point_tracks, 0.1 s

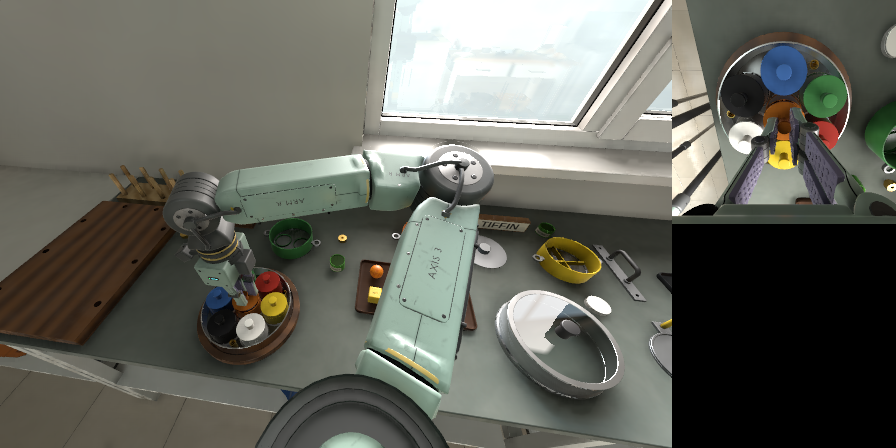R -195 147 524, 0 71 70, 14 -69 71, 14. Base. Camera 553, 0 -71 -70
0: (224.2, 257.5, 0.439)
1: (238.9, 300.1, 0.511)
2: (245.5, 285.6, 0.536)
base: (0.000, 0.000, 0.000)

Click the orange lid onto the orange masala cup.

0: (225.7, 260.4, 0.445)
1: (241.4, 299.0, 0.522)
2: (245.1, 290.5, 0.536)
